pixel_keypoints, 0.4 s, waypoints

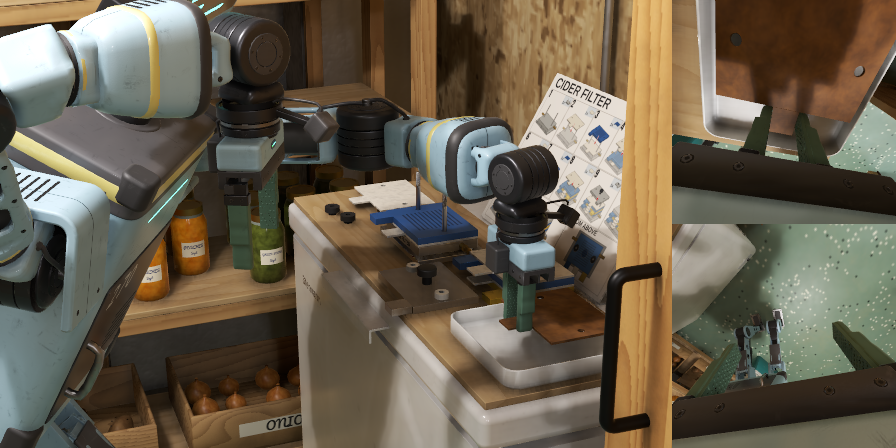R -87 14 1229, 3 93 35, -17 35 -92, 110. L 253 129 1556, 2 93 36, 32 33 -89, 29. Base. Camera 748, -3 -93 -35

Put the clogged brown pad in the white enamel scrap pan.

R414361500 L677547507678670514670661498 B500500500
